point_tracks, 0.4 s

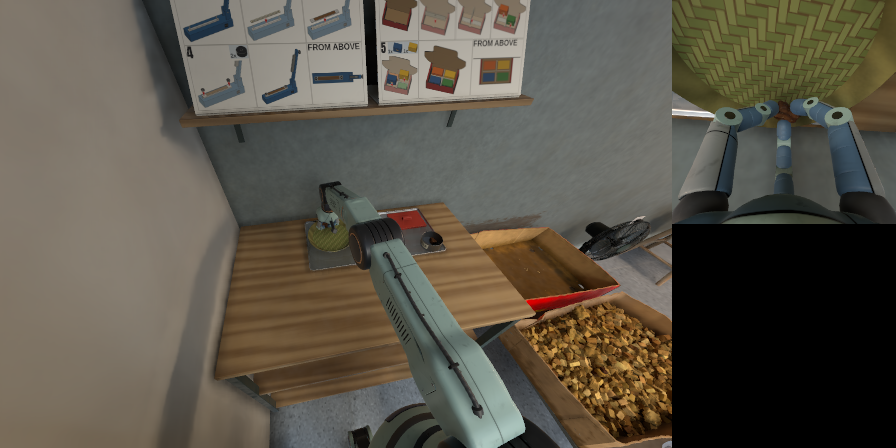R -47 0 1017, -12 44 89, -97 -25 0, 17, tips 0 -16 146, 15 8 147, -15 9 146. Base. Camera 747, 0 -72 -70
0: (327.0, 209.9, 0.910)
1: (328.7, 224.0, 1.017)
2: (320.7, 221.9, 1.016)
3: (0.000, -0.016, 0.146)
4: (0.015, 0.008, 0.147)
5: (-0.015, 0.009, 0.146)
base: (0.000, 0.000, 0.000)

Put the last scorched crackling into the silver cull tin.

0: (341.1, 203.6, 0.877)
1: (339.8, 219.5, 0.981)
2: (334.7, 218.2, 0.981)
3: (0.000, -0.012, 0.144)
4: (0.009, 0.005, 0.143)
5: (-0.009, 0.006, 0.143)
